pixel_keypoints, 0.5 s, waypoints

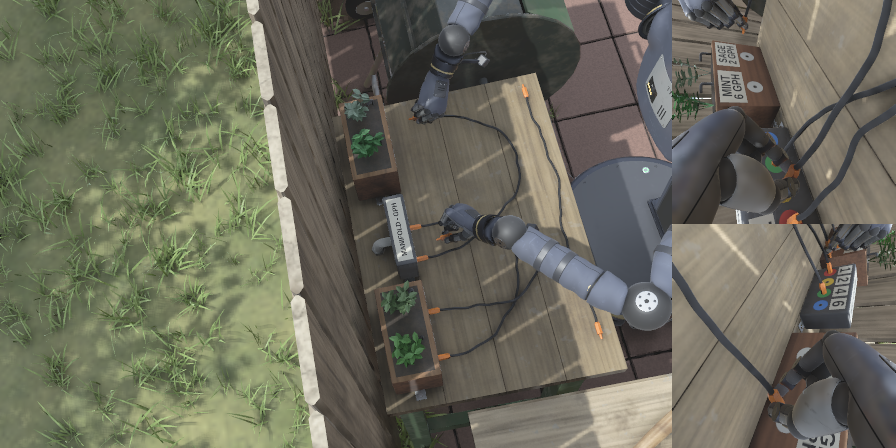R 212 -272 2076, -44 32 84, 5 94 -33, 0, tips 14 36 125, 16 57 126, 7 45 63, -11 43 56, -22 42 51. L 265 27 1944, -46 51 73, 28 86 -42, 0, tips 14 -37 125, 16 -57 126, 6 -45 63, -10 -43 56, -22 -42 51. Base. Camera 1894, -15 -38 -91

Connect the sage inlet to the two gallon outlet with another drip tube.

R607301507578334501580345501t504516495i502486495r500500500l501499501 L637481501606520502605508502t506486495i503515495m500500499r499499500l500500500 B500500500
